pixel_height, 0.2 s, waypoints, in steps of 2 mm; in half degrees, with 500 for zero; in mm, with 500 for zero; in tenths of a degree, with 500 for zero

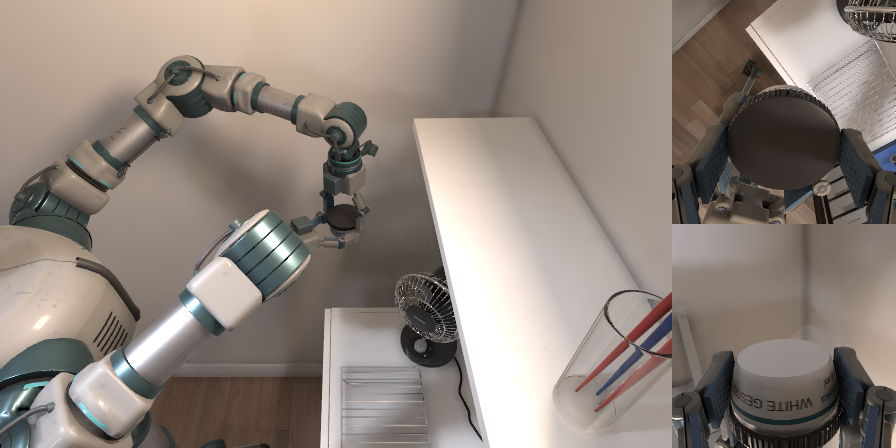R 8 665 709, 84 14 52, -53 0 85, 68. L 7 636 708, 0 100 0, 77 0 -63, 75. Base. Camera 1888, -1 68 73, 100 2 0

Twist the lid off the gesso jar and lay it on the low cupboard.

R344224612501500500491 L343215626500451500491 B500500500
